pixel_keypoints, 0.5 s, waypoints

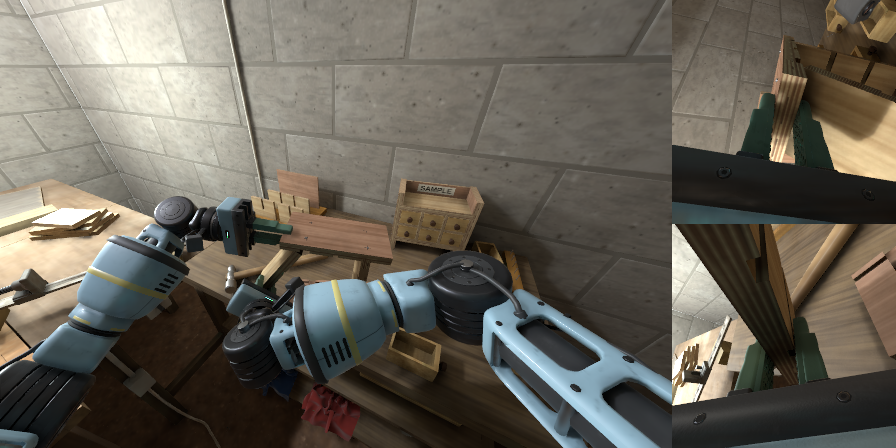R -164 138 521, -23 -21 95, 78 54 31, 18. L -100 22 449, 99 15 1, -13 81 57, 18. Base. Head -4 35. Camera 1332, 0 -82 -57

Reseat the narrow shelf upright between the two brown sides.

R409623477407569472413578467 L391502503450522492450510514 B500500500 E501500
